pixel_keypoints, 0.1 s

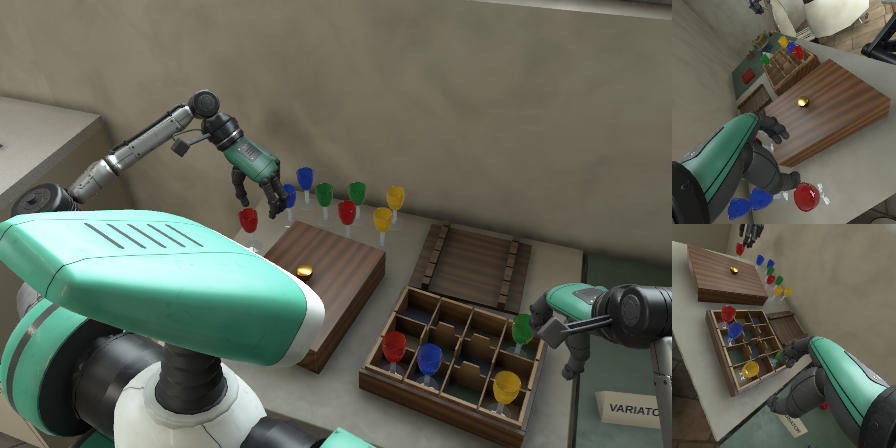R 292 166 762, 4 75 67, -20 -65 74, 53, tips 15 13 124, 24 80 125, 7 81 125, -10 41 66, -21 39 59. L -152 -36 1143, 4 75 66, -89 -28 36, 53, tips 15 -12 124, 24 -81 126, 6 -81 125, -10 -40 66, -21 -39 60. Base. Camera 880, -4 -75 -66

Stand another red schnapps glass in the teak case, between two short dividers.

R739594500730717502706655498t500500500i500500500m500500500l500500500 L402387532394454528429465532t500500500i500499500m500500500r500500500l500501499 B500500500
